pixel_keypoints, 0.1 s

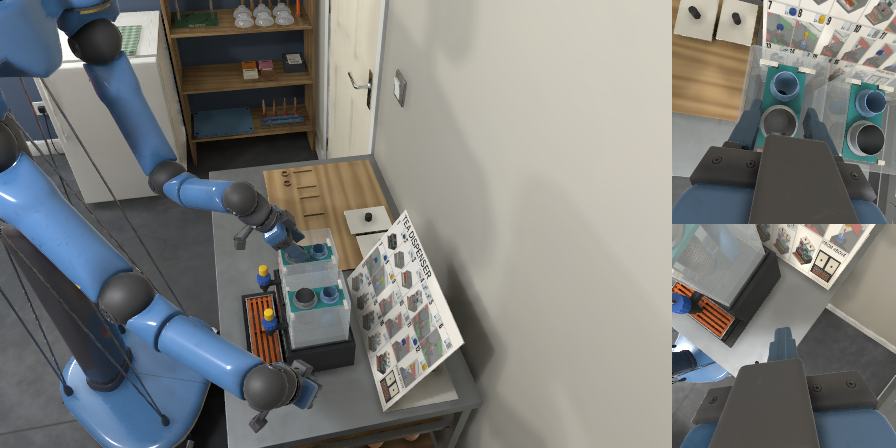R -55 335 1078, 29 26 92, 84 39 -37, 0. L -89 57 1284, 55 50 67, 22 68 -69, 58. Base. Camera 1194, 3 -72 -70

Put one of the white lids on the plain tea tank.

R452739500468731501478741499 L447477494479527500475502490 B500500500
